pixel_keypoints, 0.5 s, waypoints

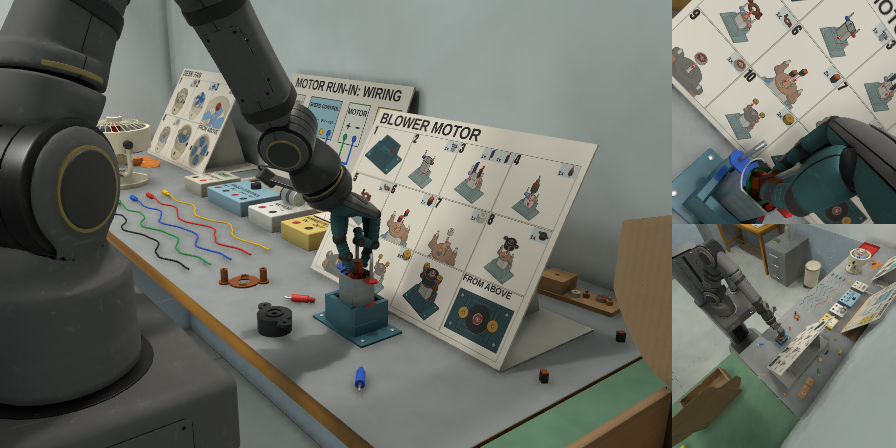R 29 52 872, 3 95 31, 81 -21 55, 2, tips 14 29 104, 14 51 105, 5 37 53. Base. Camera 411, -1 -95 -30

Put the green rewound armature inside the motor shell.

R518430501515560502525555499t502516494i502484494m500500500 B500500500
